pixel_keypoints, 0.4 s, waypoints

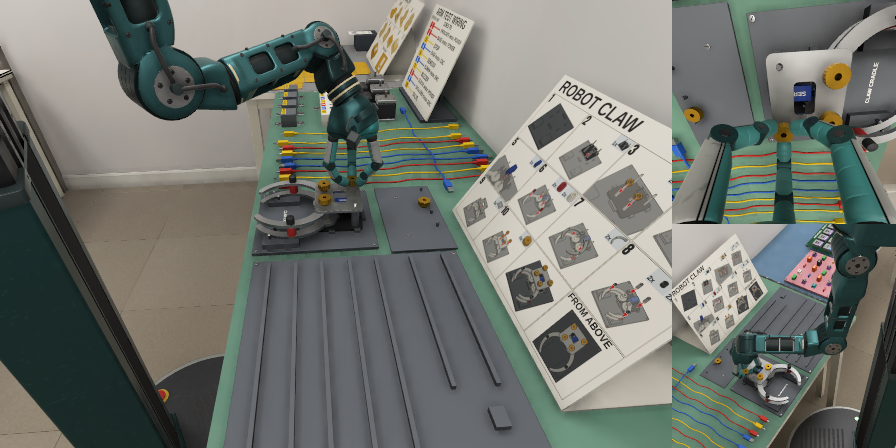R 32 -91 773, 2 81 59, -86 -29 43, 18, tips 0 -17 151, 14 8 151, -16 9 151. Base. Camera 446, -2 -81 -58

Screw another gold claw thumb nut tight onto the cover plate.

R515340500520436488512421511t500498500i501501500m499501500 B500500500
